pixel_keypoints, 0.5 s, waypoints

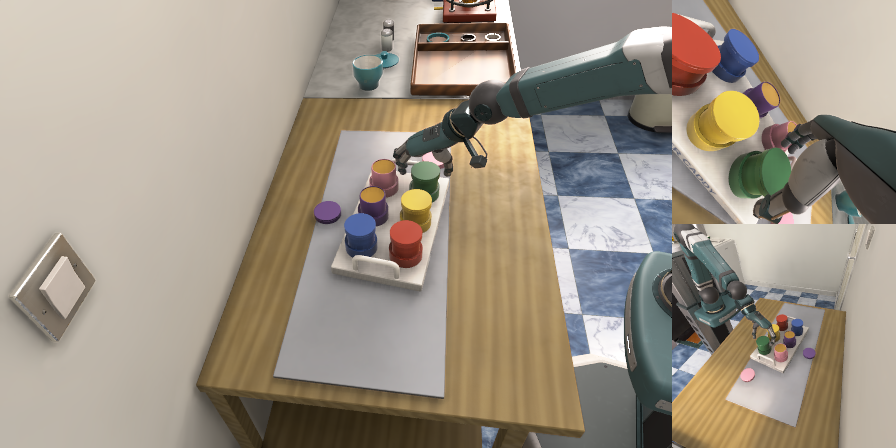R 192 -117 1059, 16 46 87, -96 -12 24, 78, tips 15 0 124, 21 93 125, 4 93 125. Base. Camera 806, -10 -69 -72

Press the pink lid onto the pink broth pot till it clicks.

R592323549614384539575374545t500499500i500500500 B500500500
